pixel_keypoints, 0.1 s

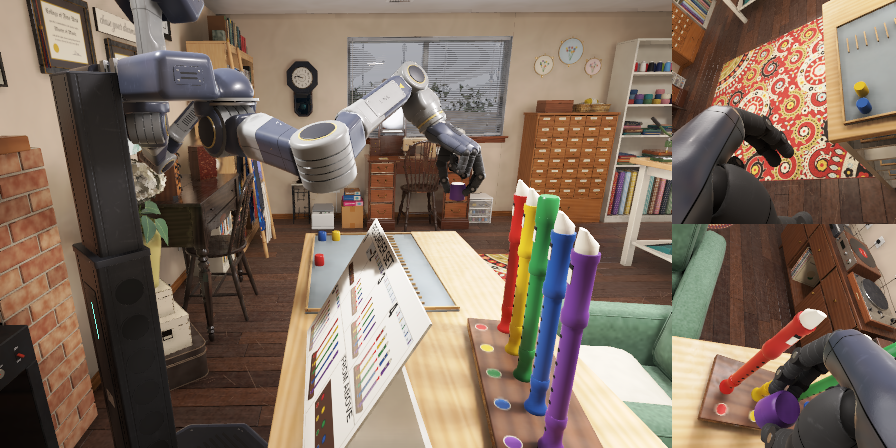R 254 -75 843, 2 95 30, 88 12 -46, 23, tips 14 26 124, 24 64 125, 5 64 125, -10 43 56, -22 41 51. L -298 -250 1428, 0 96 28, -90 13 -42, 50, tips 15 -15 124, 23 -79 126, 7 -79 125, -10 -41 66, -21 -39 59. Base. Camera 496, -1 -96 -29

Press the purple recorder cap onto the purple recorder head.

R641344424629438425644440428t502522494i498489496m500489496r500500500l500500500 L413340500407394502423392498t500500500i500500500r500500499l500500500 B500500500
